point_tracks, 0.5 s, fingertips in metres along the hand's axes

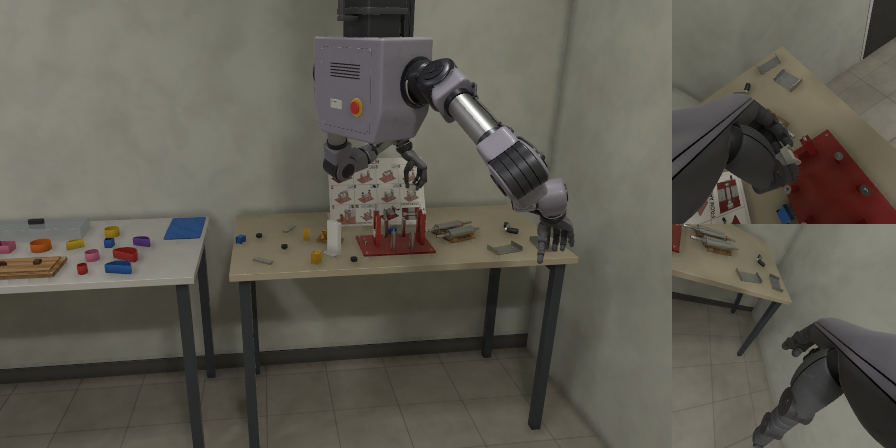R 578 79 1522, 0 94 34, 55 -28 79, 96, tips 15 -12 123, 26 105 124, 5 106 125, -16 106 122, -40 102 103. L 293 -146 2116, -20 96 18, -98 -19 -11, 20, tips 15 -29 124, 22 -65 125, 5 -64 125, -12 -62 121, -31 -60 109. Base. Camera 822, 0 -94 -34
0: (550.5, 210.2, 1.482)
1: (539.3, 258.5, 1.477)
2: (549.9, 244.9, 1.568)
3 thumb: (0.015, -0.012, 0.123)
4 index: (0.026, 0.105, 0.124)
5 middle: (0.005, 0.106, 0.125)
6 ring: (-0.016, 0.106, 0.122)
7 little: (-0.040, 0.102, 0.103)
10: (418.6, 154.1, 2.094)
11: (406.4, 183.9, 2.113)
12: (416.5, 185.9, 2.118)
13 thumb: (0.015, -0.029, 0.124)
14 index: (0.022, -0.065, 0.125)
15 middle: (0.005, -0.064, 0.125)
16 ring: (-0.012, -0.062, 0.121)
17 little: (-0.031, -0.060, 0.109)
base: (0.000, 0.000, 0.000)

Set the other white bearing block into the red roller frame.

0: (550.6, 210.3, 1.481)
1: (539.3, 258.6, 1.477)
2: (549.9, 244.9, 1.568)
10: (429.1, 173.4, 2.114)
11: (418.5, 203.1, 2.136)
12: (424.8, 204.4, 2.138)
13 thumb: (0.016, -0.037, 0.122)
14 index: (0.022, -0.060, 0.124)
15 middle: (0.005, -0.061, 0.124)
16 ring: (-0.012, -0.060, 0.121)
17 little: (-0.031, -0.061, 0.109)
